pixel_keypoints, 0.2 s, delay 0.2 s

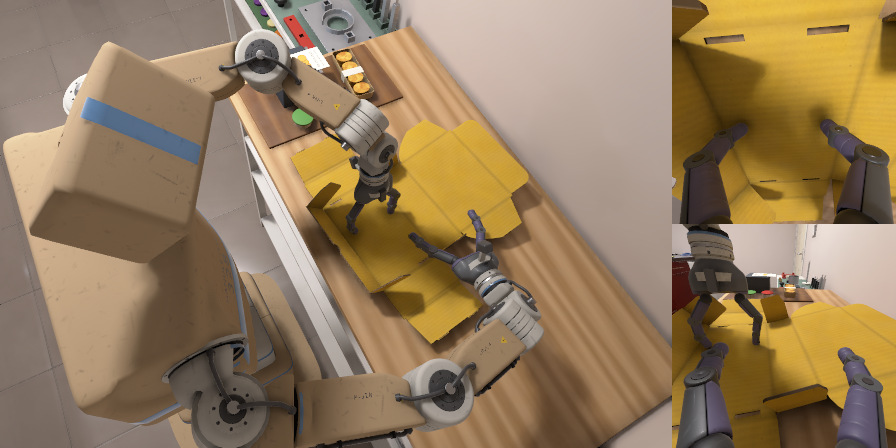R 234 5 963, -40 -68 61, 91 -34 23, 126, tips 0 -74 146, 0 73 147. L 86 -11 1037, 5 59 80, 84 -46 28, 85, tips 0 51 146, 0 -51 146. Base. Camera 936, 6 -44 -90

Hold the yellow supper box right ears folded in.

R634572522571528513624503535t500500500i500500500 L535443507554477507515510507t500500500i500500502 B500500500
